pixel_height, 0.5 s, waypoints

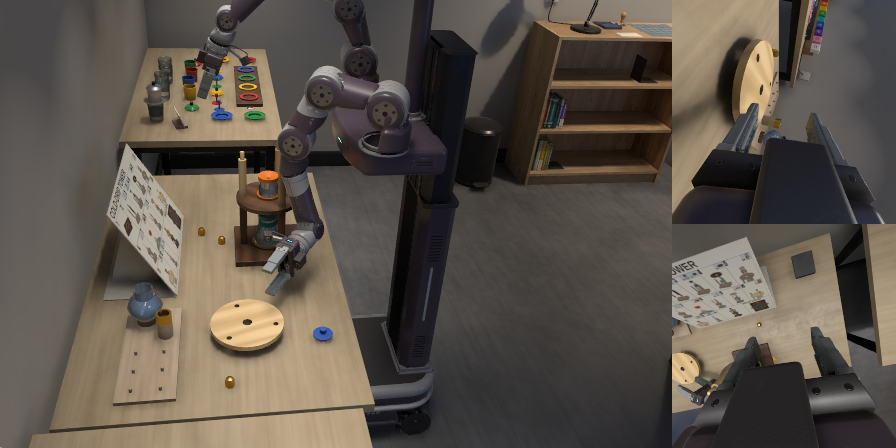R -356 682 1848, -34 94 -3, -8 0 100, 74. L -113 1002 1344, -43 17 -89, -8 -99 -15, 70. Base. Camera 1103, 3 52 85, 100 -6 0

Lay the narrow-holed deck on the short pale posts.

R203088422 L267293056501500501500 B500500500
